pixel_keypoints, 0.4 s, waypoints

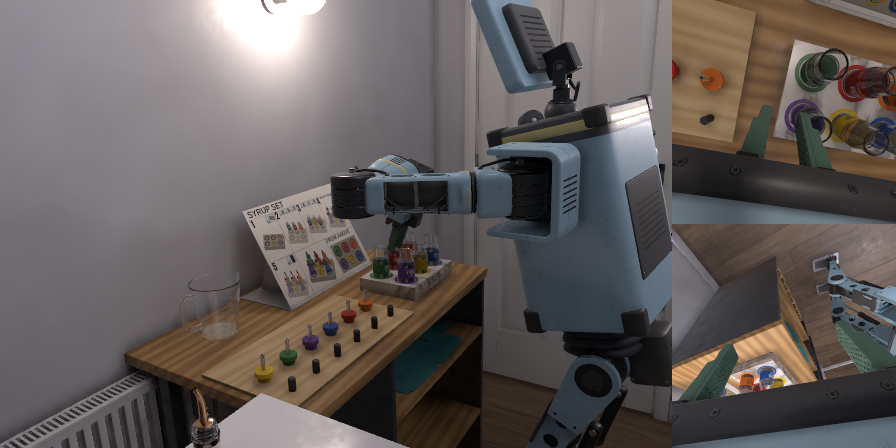R 588 -117 1768, -13 99 8, 68 15 -71, 110. L 161 58 1511, -21 88 43, 56 -25 79, 28. Base. Camera 1470, -5 -96 -26

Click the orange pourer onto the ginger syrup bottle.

R688388500664441500701447500 L547496458540551460531560459 B500500500
